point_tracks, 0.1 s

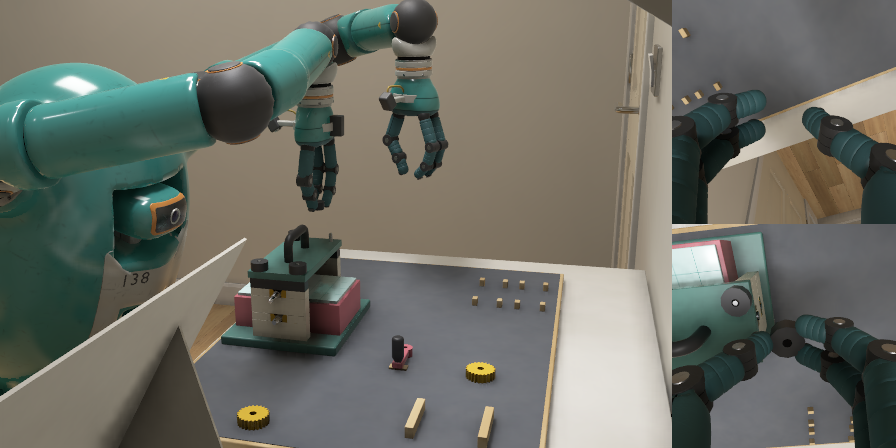R -31 -40 1276, 1 96 28, 34 -27 90, 14, tips 0 -16 145, 12 16 146, -12 15 147. L 128 -95 1349, 2 96 27, -73 -17 66, 25, tips 0 22 146, 12 -20 147, -12 -21 147. Base. Camera 1285, -2 -96 -27
0: (313.6, 121.4, 1.242)
1: (311.0, 200.2, 1.261)
2: (318.8, 194.9, 1.291)
3: (0.000, -0.016, 0.145)
4: (0.012, 0.016, 0.146)
5: (-0.012, 0.015, 0.147)
10: (412.7, 93.0, 1.317)
11: (401.9, 164.2, 1.364)
12: (423.3, 167.5, 1.334)
13: (0.000, 0.022, 0.146)
14: (0.012, -0.020, 0.147)
15: (-0.012, -0.021, 0.147)
base: (0.000, 0.000, 0.000)

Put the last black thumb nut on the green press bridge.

0: (314.9, 121.7, 1.239)
1: (314.8, 199.6, 1.263)
2: (317.5, 196.3, 1.283)
3: (0.000, -0.003, 0.139)
4: (0.012, 0.008, 0.143)
5: (-0.012, 0.003, 0.143)
10: (412.6, 92.9, 1.316)
11: (401.9, 164.1, 1.364)
12: (423.2, 167.4, 1.334)
